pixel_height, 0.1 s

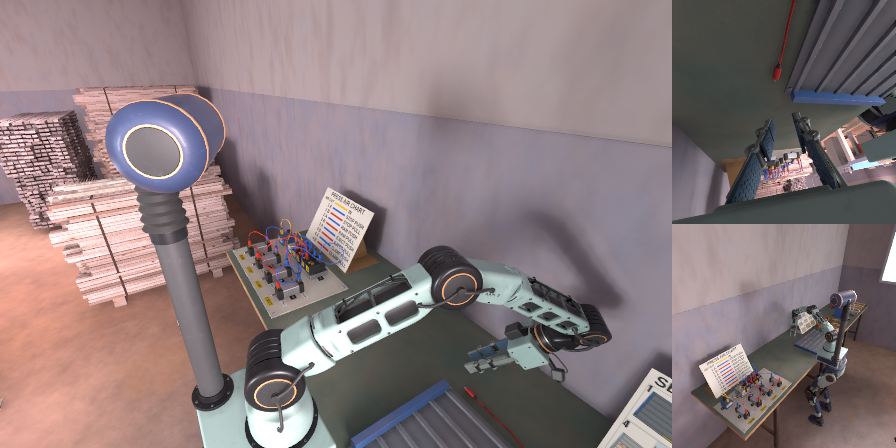R 362 694 591, -55 76 34, -53 0 -85, 32. Base. Camera 818, -1 43 90, 100 2 0

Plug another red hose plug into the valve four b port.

R486374101506516508500 B500500500
